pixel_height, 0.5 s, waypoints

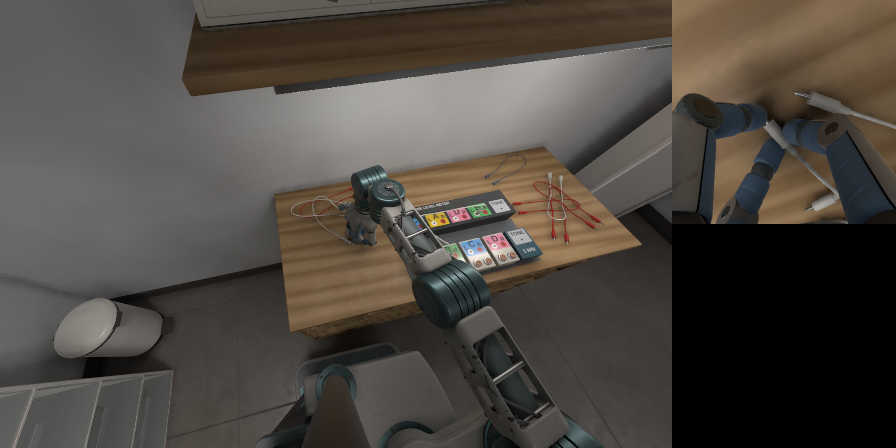R 80 678 355, 0 100 0, -51 0 86, 130, tips 0 -33 157, 12 0 159, 0 116 144, -12 0 159. Base. Head 78 60. Camera 698, 0 87 50, 100 0 0

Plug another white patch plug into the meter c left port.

R359230035500455500501t500500500i483500490m500500500r516500491 B500500500
